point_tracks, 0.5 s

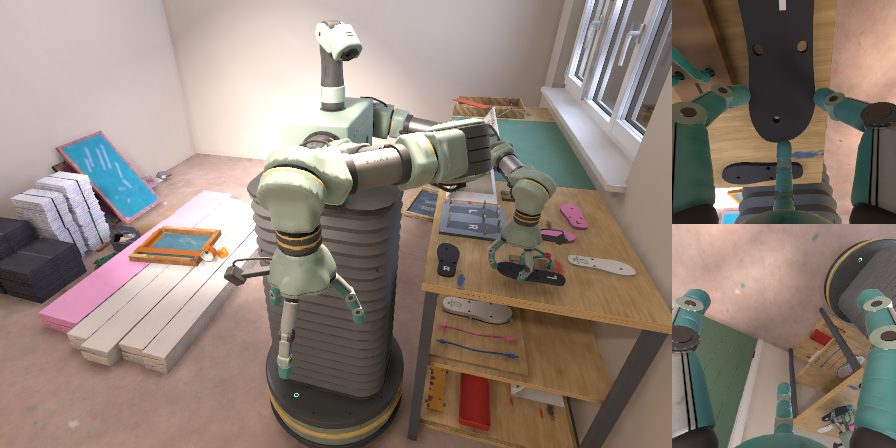R -44 154 583, 2 86 52, 30 -50 81, 142, tips 0 -82 147, 71 41 147, -71 41 147. L 484 120 1044, 3 86 52, 11 51 -85, 72, tips 0 41 147, 39 -22 147, -39 -22 146. Base. Camera 709, -3 -86 -52
0: (300.4, 261.0, 0.521)
1: (284.6, 367.2, 0.517)
2: (323.1, 290.1, 0.649)
3: (0.000, -0.082, 0.147)
4: (0.071, 0.041, 0.147)
5: (-0.071, 0.041, 0.147)
10: (522.0, 229.8, 0.982)
11: (520.9, 277.6, 1.005)
12: (504.0, 257.2, 1.084)
13: (0.000, 0.041, 0.147)
14: (0.039, -0.022, 0.147)
15: (-0.039, -0.022, 0.146)
base: (0.000, 0.000, 0.000)

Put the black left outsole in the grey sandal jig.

0: (300.5, 260.6, 0.522)
1: (284.7, 366.8, 0.518)
2: (323.2, 289.9, 0.649)
10: (519.0, 199.2, 1.019)
11: (522.9, 242.3, 1.056)
12: (496.9, 231.5, 1.107)
13: (0.000, 0.033, 0.145)
14: (0.029, -0.016, 0.145)
15: (-0.030, -0.016, 0.145)
